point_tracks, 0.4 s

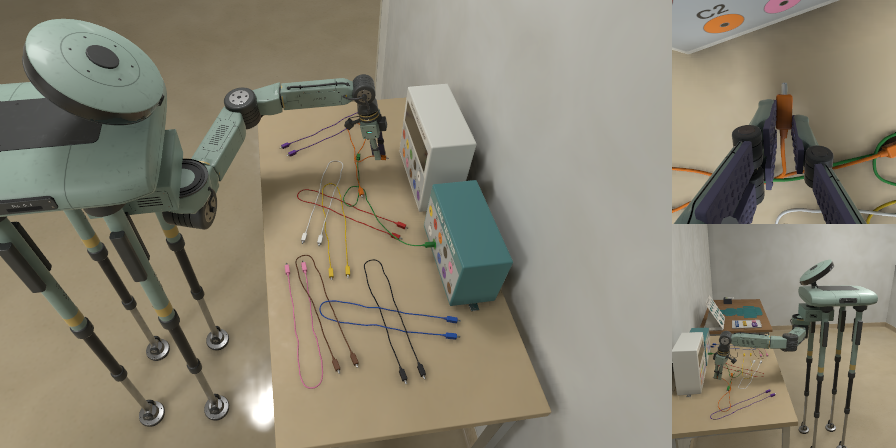R 139 -235 1633, 23 66 71, -19 75 -63, 12. Base. Camera 1175, 0 -64 -77
0: (370.3, 123.0, 1.547)
1: (377.5, 149.0, 1.643)
2: (376.2, 155.3, 1.623)
base: (0.000, 0.000, 0.000)

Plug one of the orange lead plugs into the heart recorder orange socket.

0: (379.8, 122.7, 1.561)
1: (385.2, 147.7, 1.659)
2: (386.4, 151.7, 1.647)
